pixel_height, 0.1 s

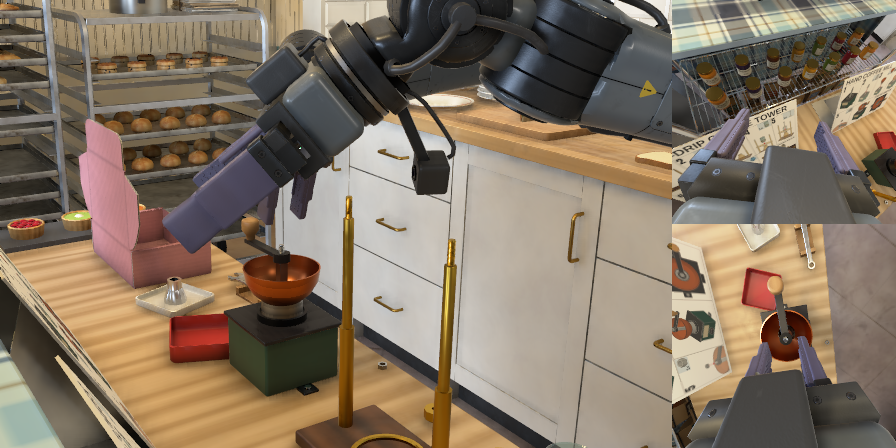R -69 321 1057, -16 96 24, 83 0 56, 40. L -88 160 541, -76 64 1, 2 0 100, 94. Base. Camera 564, 0 31 95, 100 -1 0

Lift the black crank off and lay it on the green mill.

R282220226 L204202404 B500500500
